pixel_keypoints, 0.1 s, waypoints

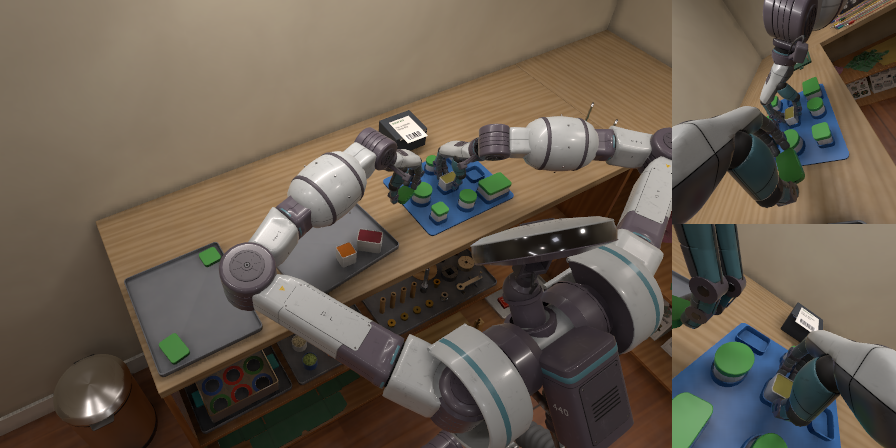R 342 -138 1692, 0 65 76, -49 -66 57, 34, tips 21 30 153, 34 84 155, 9 84 155. L 188 -95 1564, 1 65 76, -64 59 -49, 55, tips 22 -19 153, 34 -95 154, 9 -94 155. Base. Camera 1248, -1 -65 -76

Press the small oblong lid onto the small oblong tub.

R617386500617440497604421501t500495500i500507500m500507500 L569401499558457502572439497t500495499i500502500m500503499 B500500500
